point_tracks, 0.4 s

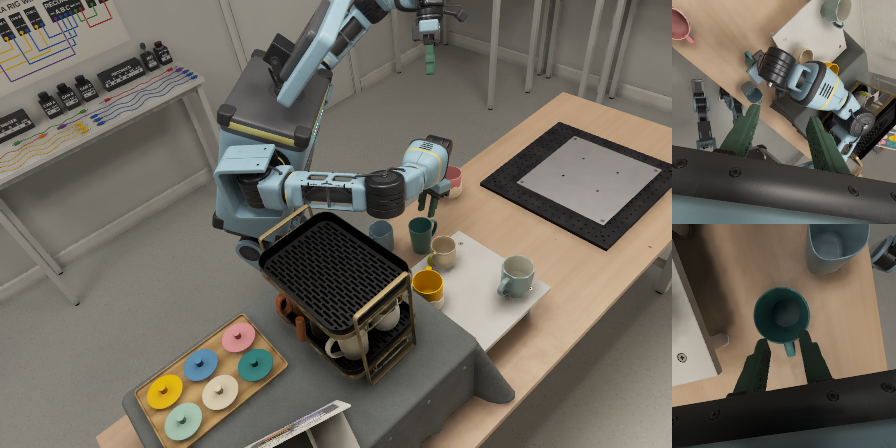R 278 -43 1541, -5 82 57, -58 -49 65, 32. L 254 -415 1351, 6 97 25, -23 26 -94, 52. Base. Camera 1237, -16 -70 -69
0: (431.5, 175.0, 1.472)
1: (431.4, 213.1, 1.524)
2: (419.5, 205.1, 1.557)
10: (428.8, 21.6, 1.320)
11: (428.5, 68.7, 1.317)
12: (430.1, 69.4, 1.385)
base: (0.000, 0.000, 0.000)

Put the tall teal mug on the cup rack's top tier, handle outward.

0: (432.6, 175.3, 1.476)
1: (432.5, 213.2, 1.528)
2: (420.6, 205.2, 1.562)
10: (428.8, 21.6, 1.320)
11: (428.5, 68.8, 1.317)
12: (430.1, 69.5, 1.385)
